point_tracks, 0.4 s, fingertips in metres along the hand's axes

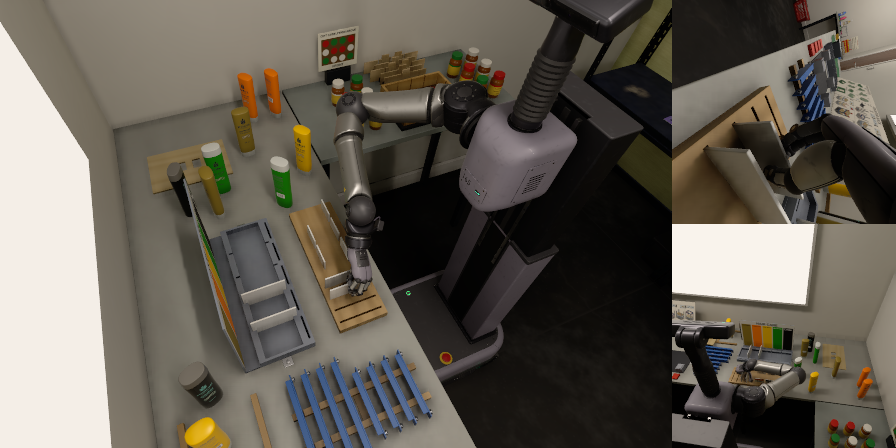R 40 158 1040, -37 67 65, 37 75 -55, 11, tips 12 27 104, 20 52 105, 6 50 105, -9 34 55. Base. Camera 955, 1 -60 -80
0: (371.4, 256.4, 0.963)
1: (348.6, 280.6, 1.049)
2: (353.5, 290.8, 1.032)
3 thumb: (0.012, 0.027, 0.104)
4 index: (0.020, 0.052, 0.105)
5 middle: (0.006, 0.050, 0.105)
6 ring: (-0.009, 0.034, 0.055)
base: (0.000, 0.000, 0.000)

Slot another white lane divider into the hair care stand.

0: (371.4, 256.4, 0.963)
1: (349.4, 282.2, 1.046)
2: (352.6, 289.0, 1.035)
3 thumb: (0.013, 0.034, 0.104)
4 index: (0.020, 0.045, 0.105)
5 middle: (0.006, 0.044, 0.105)
6 ring: (-0.009, 0.034, 0.056)
